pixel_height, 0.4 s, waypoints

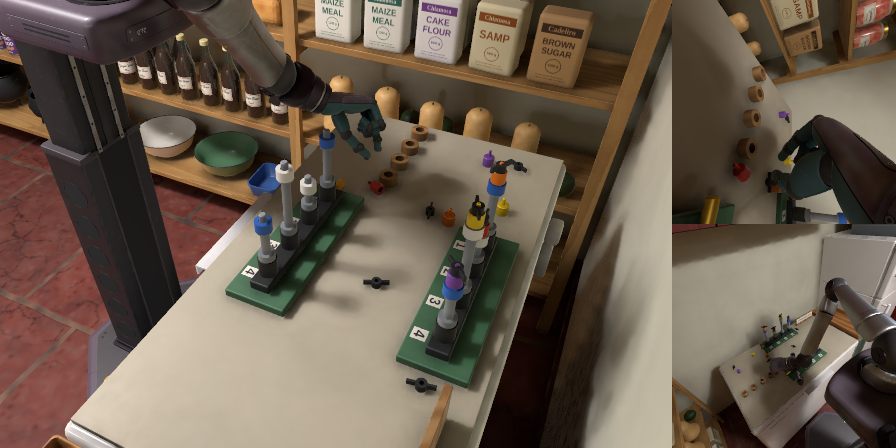R 66 635 944, 46 80 -38, 76 -13 64, 5, tips 15 33 125, 16 61 125, 6 44 74, -10 40 66, -21 39 60. Base. Camera 739, 0 66 75, 100 0 0

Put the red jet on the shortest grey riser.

R367176037483485500501t500500500i500500500m500500500r500500500l500500500 B500500500
